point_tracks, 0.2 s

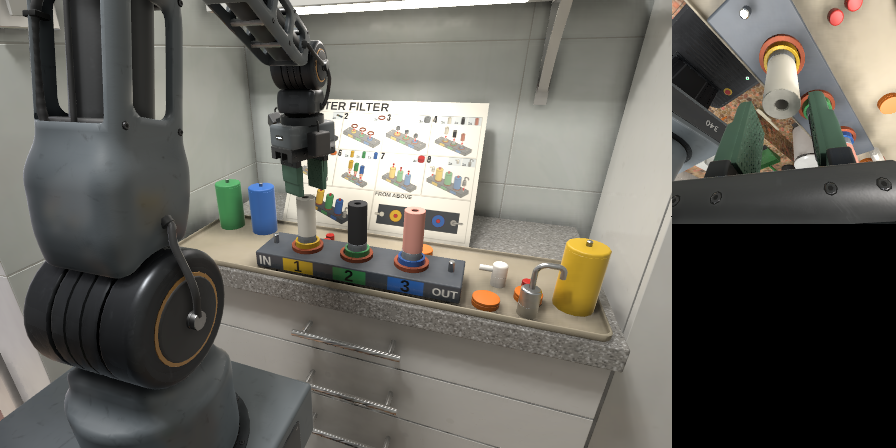R -51 -68 663, 2 91 41, 71 -30 64, 40. Camera 364, -2 -91 -40
0: (301.1, 111.0, 0.614)
1: (291.3, 187.4, 0.643)
2: (318.1, 179.2, 0.682)

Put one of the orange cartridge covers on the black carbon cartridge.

0: (321.6, 101.2, 0.612)
1: (309.1, 179.4, 0.636)
2: (337.9, 169.5, 0.686)
